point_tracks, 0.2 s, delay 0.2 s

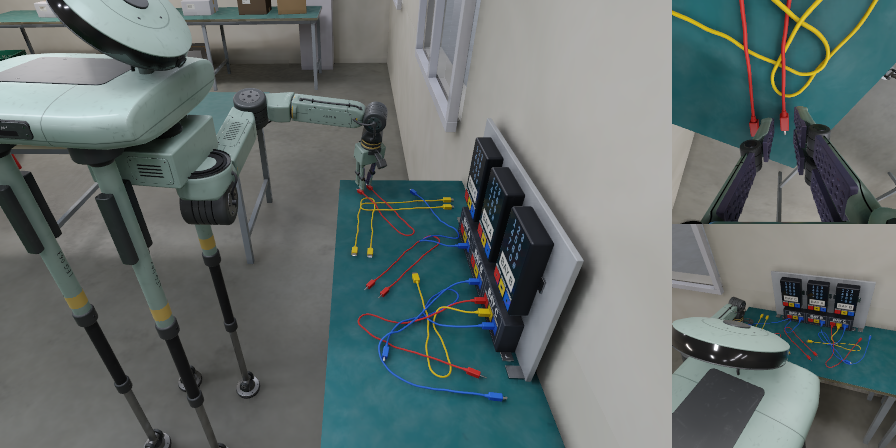R 96 -143 1395, -8 68 73, -89 28 -36, 21. Base. Camera 777, -2 -80 -59
0: (368.6, 151.1, 1.307)
1: (369.1, 178.6, 1.402)
2: (358.4, 181.6, 1.388)
base: (0.000, 0.000, 0.000)

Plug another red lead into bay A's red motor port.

0: (367.0, 152.0, 1.320)
1: (367.0, 179.1, 1.416)
2: (356.7, 182.3, 1.400)
